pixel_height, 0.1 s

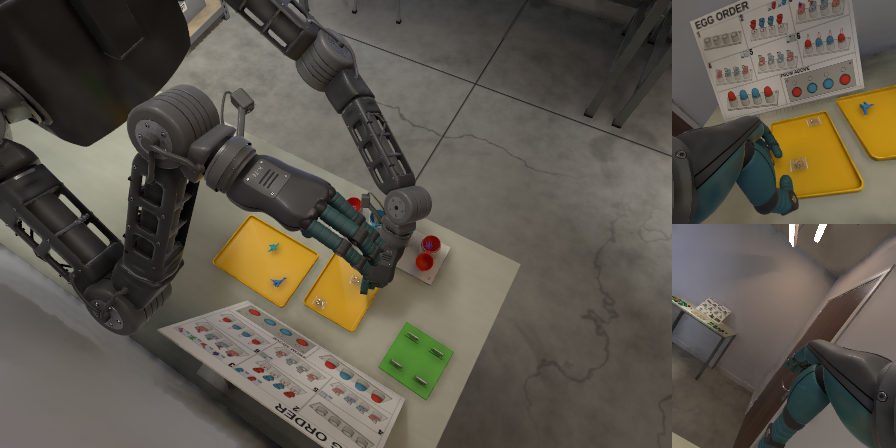R -31 474 220, 43 87 -26, 74 -50 -46, 96, tips 15 -12 123, 21 106 124, 4 106 125, -13 107 122. L 2 958 354, -23 96 13, 27 -6 96, 16, tips 17 -25 106, 17 -69 108, 7 -44 74, -10 -40 66. Base. Camera 995, -6 89 45, 100 7 0

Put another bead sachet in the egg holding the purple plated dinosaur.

R338238521t500500500 L360276030496503502499t500500500i500500500m499500500r500500501 B500500500
